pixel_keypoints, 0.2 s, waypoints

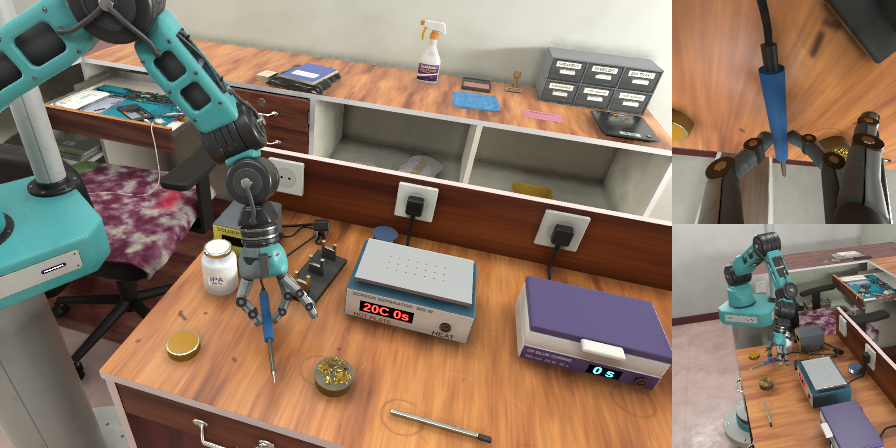R -111 152 757, 8 98 19, 97 -12 19, 12, tips 0 -18 121, 19 75 117, 0 9 123, -19 73 118. Camera 611, 6 -82 -57

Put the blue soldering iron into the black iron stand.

R423535494424640495436638492t500504499i500504497m500495498r500500500
